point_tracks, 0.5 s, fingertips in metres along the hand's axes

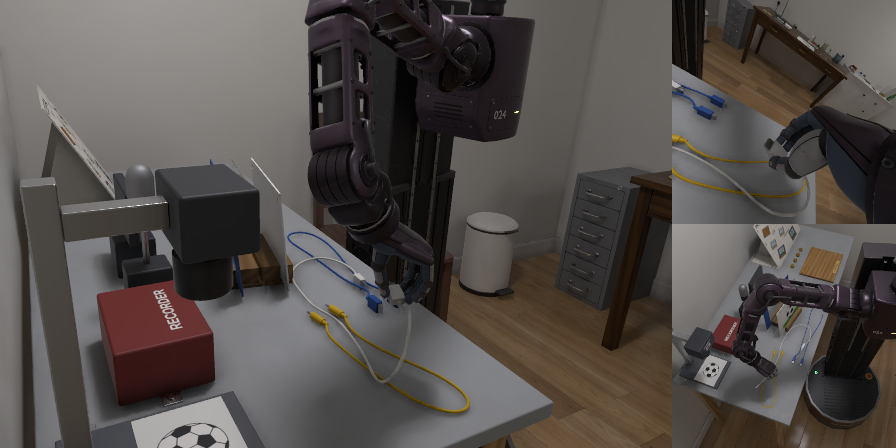R 80 87 721, -8 88 47, 94 -9 34, 16, tips 13 26 104, 18 54 105, 3 54 105, -10 48 103, -23 50 92. Base. Camera 445, 4 -94 -35
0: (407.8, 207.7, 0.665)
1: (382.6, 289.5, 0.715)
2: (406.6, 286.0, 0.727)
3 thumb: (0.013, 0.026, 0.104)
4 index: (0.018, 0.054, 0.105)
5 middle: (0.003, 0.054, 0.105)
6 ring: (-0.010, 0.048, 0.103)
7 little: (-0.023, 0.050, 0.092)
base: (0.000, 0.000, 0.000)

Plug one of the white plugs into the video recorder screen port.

0: (351.8, 211.4, 0.697)
1: (333.1, 292.2, 0.739)
2: (341.2, 286.5, 0.756)
3 thumb: (0.015, 0.046, 0.097)
4 index: (0.017, 0.041, 0.100)
5 middle: (0.004, 0.045, 0.102)
6 ring: (-0.010, 0.049, 0.102)
